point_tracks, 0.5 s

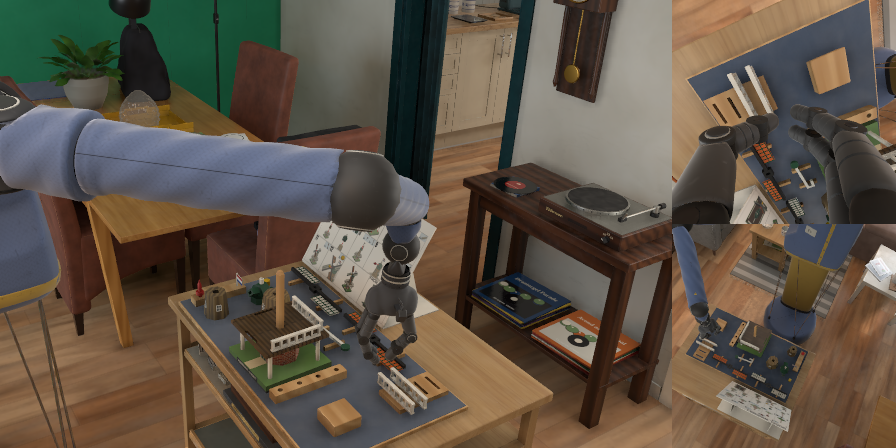R 102 280 1662, -12 90 43, -98 -5 -17, 13, tips 0 -18 176, 15 17 178, -15 17 178. Base. Camera 1126, 4 -90 -44
0: (389.7, 304.4, 1.611)
1: (388.9, 351.2, 1.665)
2: (374.1, 350.8, 1.659)
3: (0.000, -0.018, 0.176)
4: (0.015, 0.017, 0.178)
5: (-0.015, 0.017, 0.178)
base: (0.000, 0.000, 0.000)

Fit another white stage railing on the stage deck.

0: (429.2, 330.7, 1.624)
1: (425.7, 375.9, 1.679)
2: (414.1, 379.3, 1.661)
